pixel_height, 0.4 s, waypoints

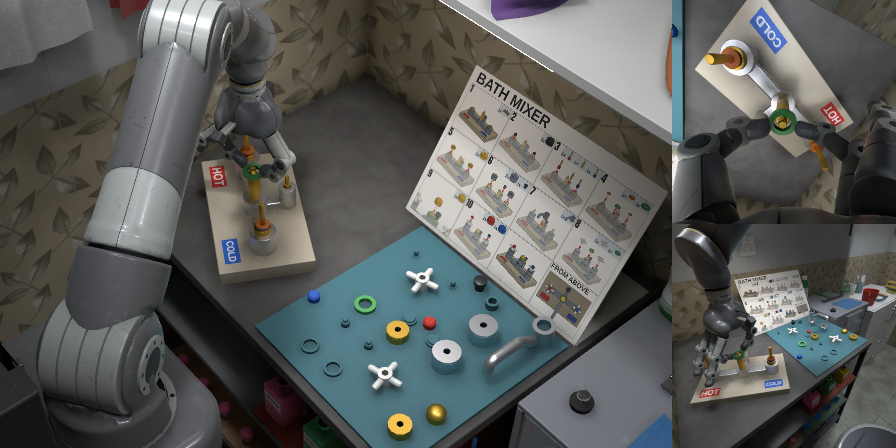R -144 1218 1365, 0 100 0, -84 0 54, 29, tips 0 -29 158, 30 110 168, 0 24 160, -30 110 168. Base. Camera 1343, 0 71 71, 100 0 0

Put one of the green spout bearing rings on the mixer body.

R252170118500500500485t500503499i500500500m500496498r500499501 B500500500
